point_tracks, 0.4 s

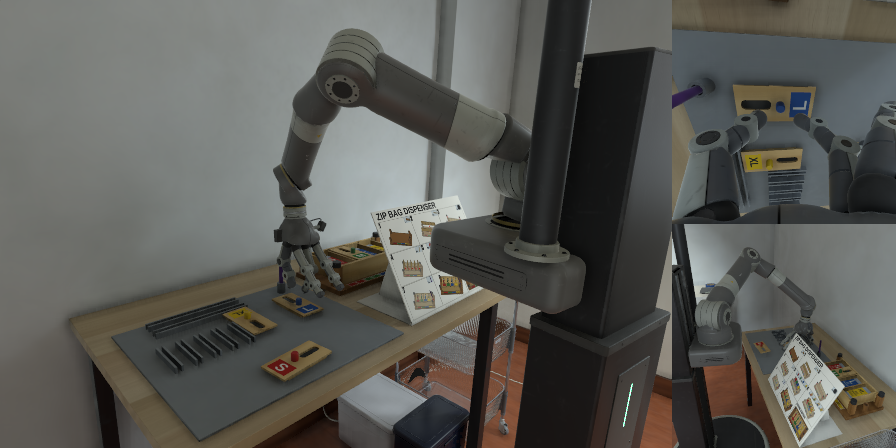R -96 154 1109, 4 98 17, 68 10 -73, 36, tips 0 -36 176, 30 122 159, 0 24 178, -30 119 162. Base. Camera 493, 2 -97 -24
0: (295.6, 237.0, 1.088)
1: (291.9, 279.6, 1.129)
2: (305.0, 283.8, 1.089)
3: (0.000, -0.036, 0.176)
4: (0.030, 0.122, 0.159)
5: (0.000, 0.024, 0.178)
6: (-0.030, 0.119, 0.162)
base: (0.000, 0.000, 0.000)

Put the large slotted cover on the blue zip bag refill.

0: (295.9, 237.3, 1.089)
1: (293.6, 280.3, 1.126)
2: (303.9, 283.6, 1.094)
3: (0.000, -0.026, 0.175)
4: (0.030, 0.124, 0.158)
5: (0.000, 0.020, 0.177)
6: (-0.030, 0.124, 0.158)
